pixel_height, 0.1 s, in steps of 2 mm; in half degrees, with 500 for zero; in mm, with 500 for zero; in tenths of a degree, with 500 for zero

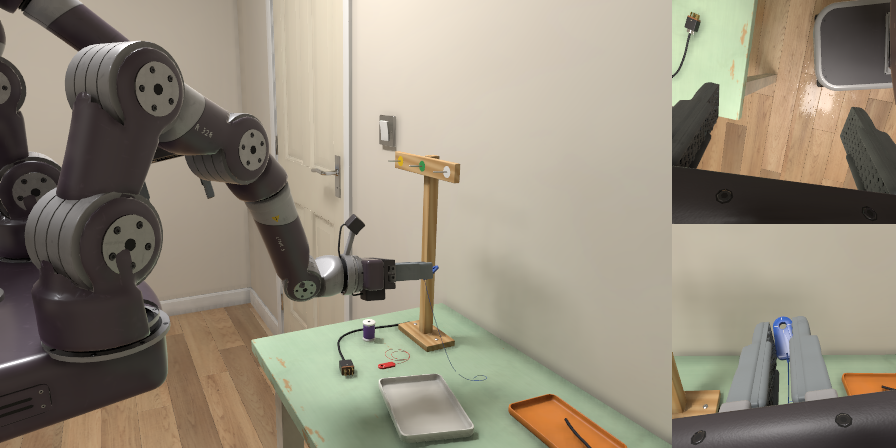R 151 317 895, 95 6 30, 30 -26 -92, 15. L -270 183 893, 27 94 -18, -90 18 -40, 94. Base. Camera 1314, 0 25 97, 100 1 0

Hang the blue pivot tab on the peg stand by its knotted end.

R415259507510498483485 L178199565 B500500500
